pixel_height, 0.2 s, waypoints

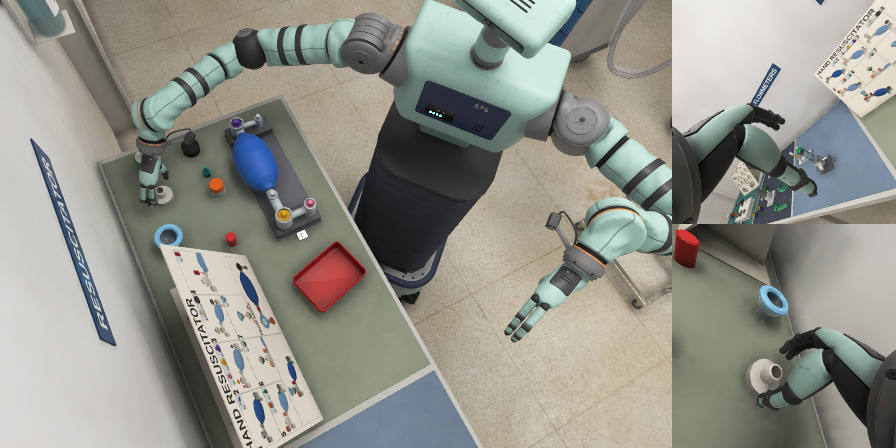R -343 1112 541, 0 100 0, -30 -1 -96, 62, tips 13 2 104, 20 76 105, 5 77 105. L 386 791 172, -18 91 -38, 68 39 62, 81, tips 13 10 103, 20 -89 104, 6 -89 105. Base. Camera 1156, 8 92 38, 100 -8 0

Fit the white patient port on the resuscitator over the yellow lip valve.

R160192024500500500500t500500500i500500500m500499500 L524316365t500500500i500500500 B500500500
